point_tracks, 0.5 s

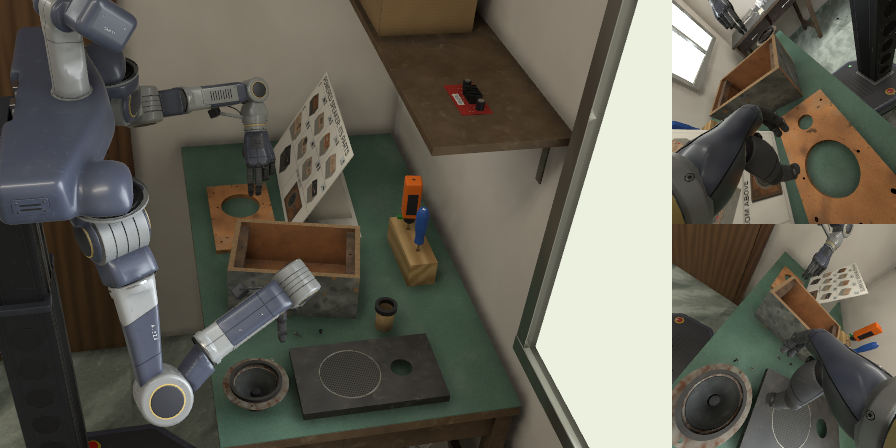R -114 198 1740, -6 78 62, -14 -62 77, 69, tips 15 5 125, 24 89 126, 7 89 126, -10 40 66, -21 39 60. L -217 -106 2212, -6 78 62, -21 -62 76, 54, tips 15 -12 124, 24 -81 125, 6 -81 125, -10 -40 66, -21 -39 59. Base. Camera 1415, 6 -78 -62
0: (280.4, 276.2, 1.665)
1: (281.3, 335.4, 1.705)
2: (277.4, 304.5, 1.774)
3: (0.015, 0.005, 0.125)
4: (0.024, 0.089, 0.126)
5: (0.007, 0.089, 0.126)
6: (-0.010, 0.040, 0.066)
7: (-0.021, 0.039, 0.060)
10: (251.5, 143.7, 2.137)
11: (249.8, 174.2, 2.240)
12: (253.6, 190.7, 2.184)
13: (0.015, -0.012, 0.124)
14: (0.024, -0.081, 0.125)
15: (0.006, -0.081, 0.125)
16: (-0.010, -0.040, 0.066)
17: (-0.021, -0.039, 0.059)
base: (0.000, 0.000, 0.000)

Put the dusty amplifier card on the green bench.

0: (283.6, 260.9, 1.684)
1: (283.8, 319.9, 1.724)
2: (280.6, 290.0, 1.793)
3: (0.015, 0.004, 0.125)
7: (-0.021, 0.039, 0.059)
10: (253.6, 139.2, 2.135)
11: (251.9, 169.9, 2.238)
12: (255.6, 186.3, 2.182)
13: (0.015, -0.013, 0.124)
14: (0.024, -0.081, 0.126)
17: (-0.021, -0.039, 0.060)
